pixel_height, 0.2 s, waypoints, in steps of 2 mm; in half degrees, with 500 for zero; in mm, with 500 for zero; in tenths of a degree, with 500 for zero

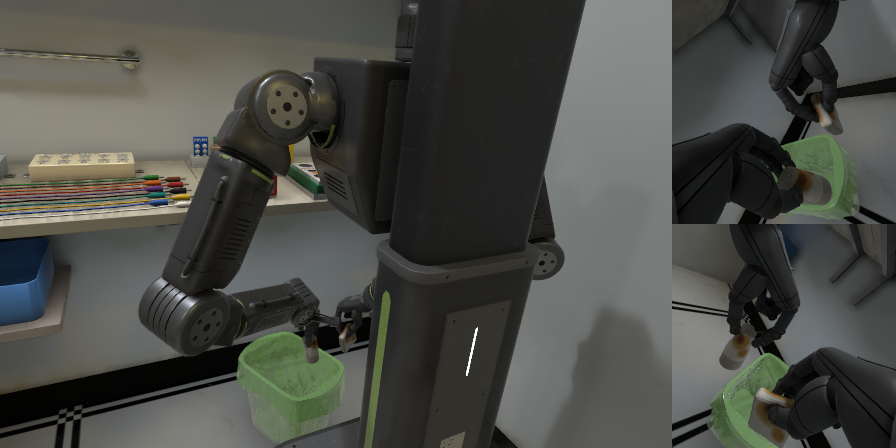R 68 618 909, -8 100 4, -85 -9 52, 4, tips 13 31 103, 20 47 105, 6 47 104, -9 36 47, -18 35 43. L -18 617 868, 1 100 9, -13 9 -99, 16, tips 13 -24 105, 20 -53 105, 5 -52 105, -8 -34 54, -17 -33 49. Base. Camera 1107, 2 35 94, 100 -7 0

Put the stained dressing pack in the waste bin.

R344339232500500500496t501508497i499496499m500496498r499499500l500500500 L308347233500500500499t500498500i500500500m500500499r500500499l500500500 B500500500
